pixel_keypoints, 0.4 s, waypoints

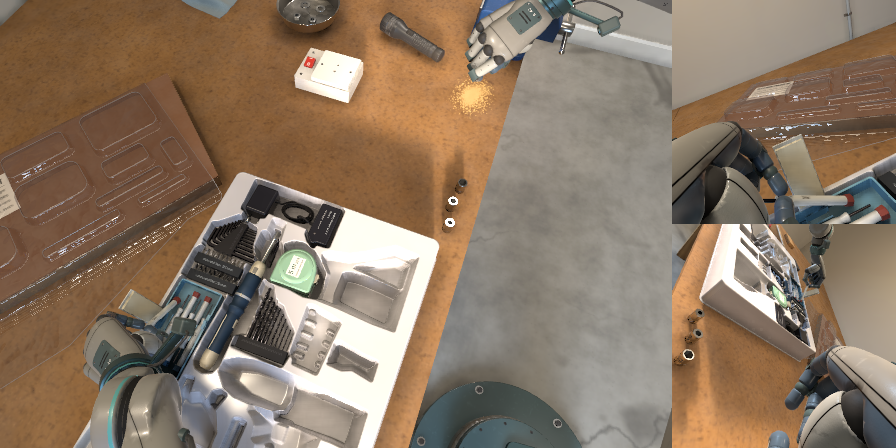R 251 -255 754, -21 28 93, -79 51 -34, 8, tips 18 29 104, 18 67 105, 7 36 87, -8 31 78, -19 32 71. L -275 151 638, 6 7 100, 92 39 -8, 0, tips 17 -39 104, 19 -55 104, 7 -33 73, -8 -30 66, -18 -31 58. Camera 738, -2 -44 -90

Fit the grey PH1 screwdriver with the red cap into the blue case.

Rt500499500i500500500m500500500r500500499l500500500 L267678517t501495497i501505497m500500500r500500498l501500501
